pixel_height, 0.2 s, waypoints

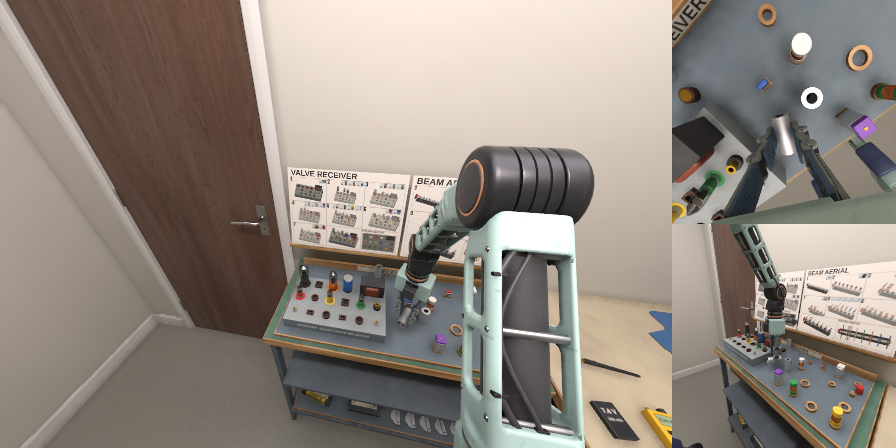R 226 648 452, 0 100 0, 81 0 -59, 26. Base. Camera 714, 0 55 84, 100 0 0

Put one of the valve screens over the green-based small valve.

R405314065500518500475 B500500500
